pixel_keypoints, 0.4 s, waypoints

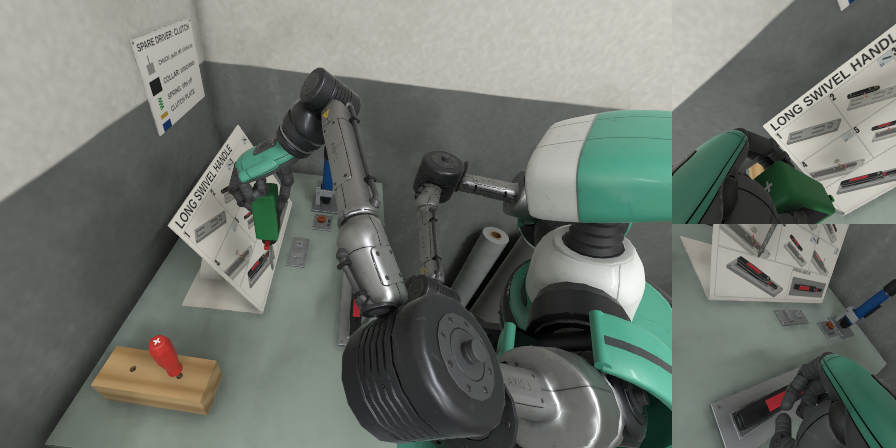R 65 195 667, -11 73 68, -51 -62 59, 0, tips 17 38 106, 19 57 108, 6 43 74, -10 41 66, -21 39 60. L -125 -38 545, -8 74 67, 100 8 2, 36, tips 17 -21 124, 25 -72 126, 7 -72 126, -10 -43 56, -22 -42 51. Base. Camera 661, 9 -74 -67

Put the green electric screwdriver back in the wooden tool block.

R539583500532640497525625503t500500501i500500500m500500500r500500500l501500499 L321409345357511369332506372t502467489i498517495m499516494r500500500l500500500
